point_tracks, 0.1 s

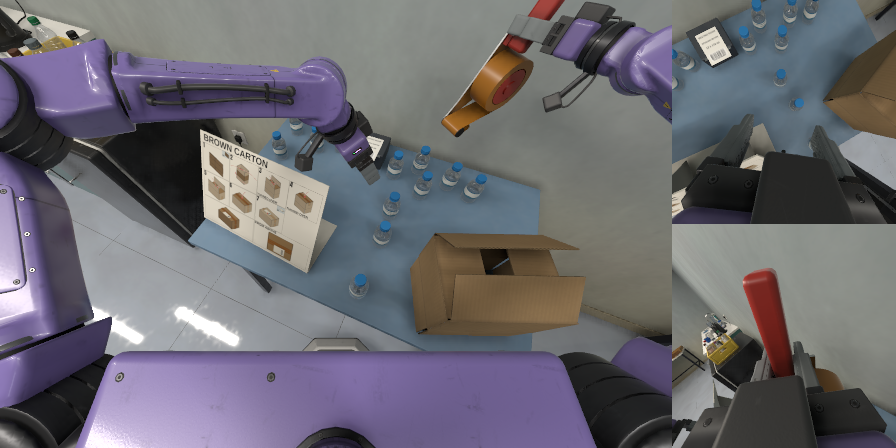R 348 -366 471, -50 -67 55, 85 -23 48, 26. L 55 -131 546, 39 28 88, 46 77 -44, 80. Base. Head 0 60. Camera 757, 0 -50 -87
0: (590.3, 44.1, 0.405)
1: (516.0, 24.1, 0.460)
2: (528.4, 27.5, 0.482)
10: (340.1, 128.6, 0.441)
11: (372.9, 178.3, 0.524)
12: (349.5, 147.4, 0.568)
base: (0.000, 0.000, 0.000)
head: (0.000, 1.050)

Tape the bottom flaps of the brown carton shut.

0: (592.7, 43.3, 0.401)
1: (519.6, 23.6, 0.460)
2: (528.2, 26.0, 0.475)
10: (339.9, 129.0, 0.439)
11: (372.8, 179.0, 0.522)
12: (349.6, 147.8, 0.566)
base: (-0.056, 0.003, -0.114)
